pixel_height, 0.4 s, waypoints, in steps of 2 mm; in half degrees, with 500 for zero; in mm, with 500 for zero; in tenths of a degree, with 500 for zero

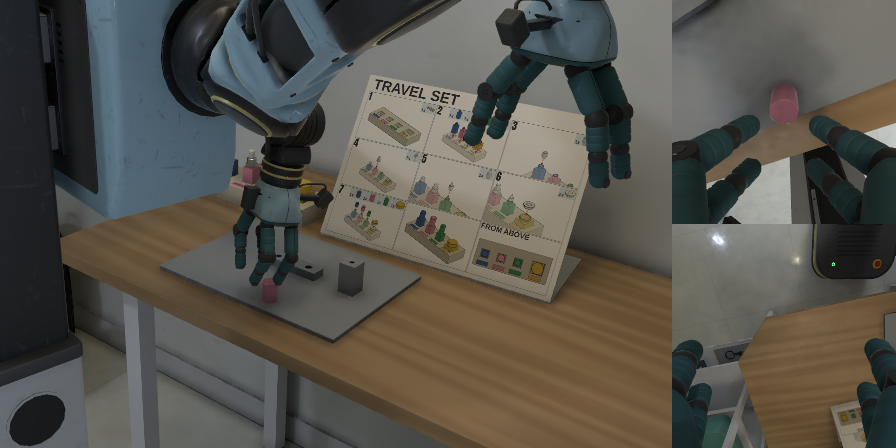R 201 213 673, 0 100 0, -69 0 73, 112, tips 19 -66 131, 19 66 131, -19 66 131, -19 -66 131. L -80 525 1009, -18 98 -10, 49 0 -87, 34, tips 19 25 131, 19 -25 131, -19 -25 131, -19 25 131. Base. Camera 1350, 2 41 91, 100 -6 0

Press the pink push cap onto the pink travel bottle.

R543146569500500500500 L259280401500500500501t500500500i500500500m500500500r500500500 B500499500
